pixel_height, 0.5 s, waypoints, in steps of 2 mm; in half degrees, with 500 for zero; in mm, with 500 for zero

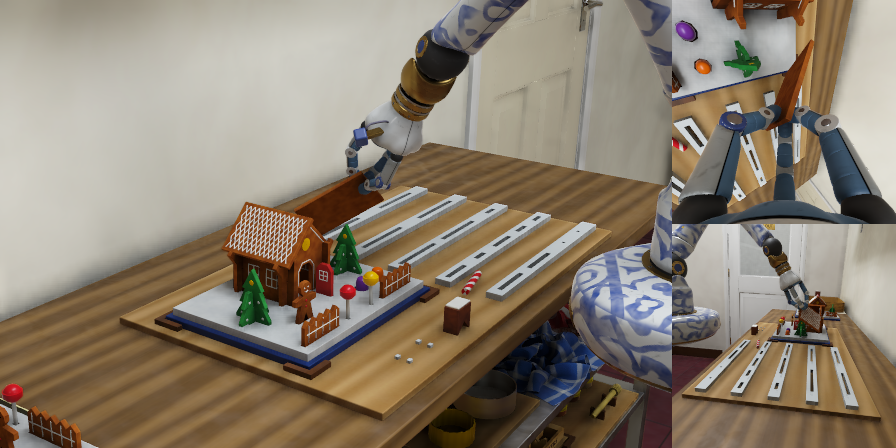R 48 448 1428, -41 85 33, -25 -46 85, 1, tips 0 -12 146, 5 5 146, -5 5 145. Camera 1397, 0 34 94, 100 -1 0

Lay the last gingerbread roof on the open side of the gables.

R339194475531527542527t500526483i472481474m527482476
